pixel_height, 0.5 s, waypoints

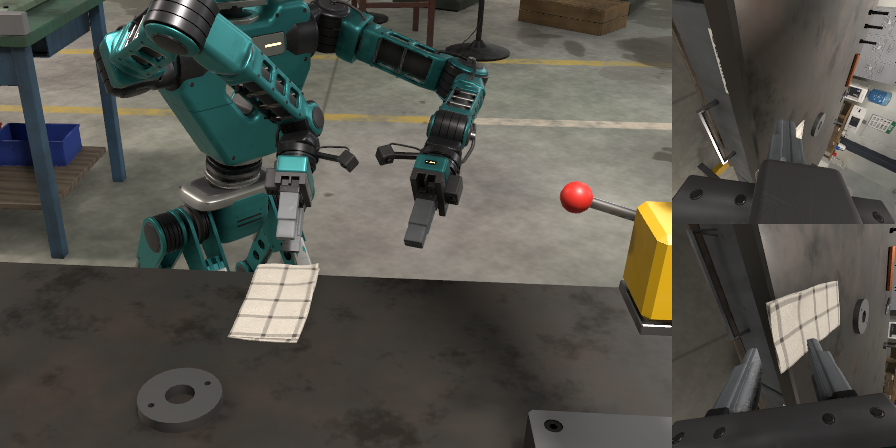R -73 581 1064, -8 66 -74, -8 -75 -66, 50. L 121 558 1023, -31 53 -79, -20 -85 -49, 0. Camera 619, 0 46 89, 100 0 0

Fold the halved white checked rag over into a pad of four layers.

R286262010501501500500 L414237061500500500501
